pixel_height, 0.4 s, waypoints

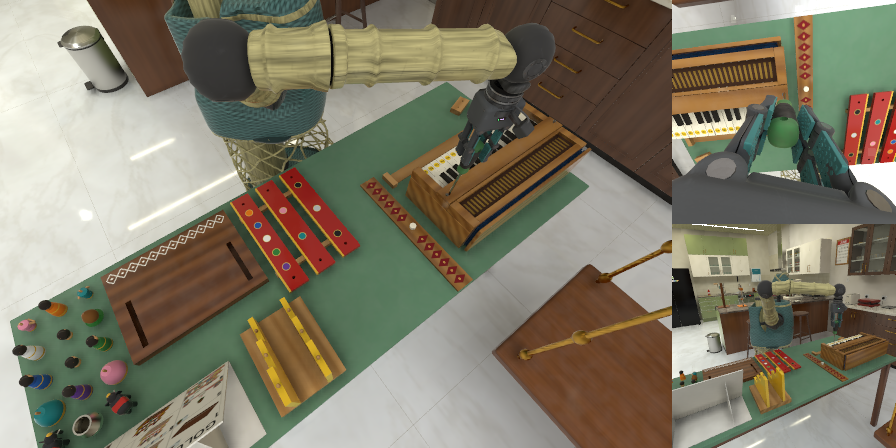R 304 563 504, 0 100 0, -98 0 -22, 31. Base. Camera 890, -1 87 49, 100 1 0

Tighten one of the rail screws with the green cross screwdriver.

R473149326501399500469 B500500500
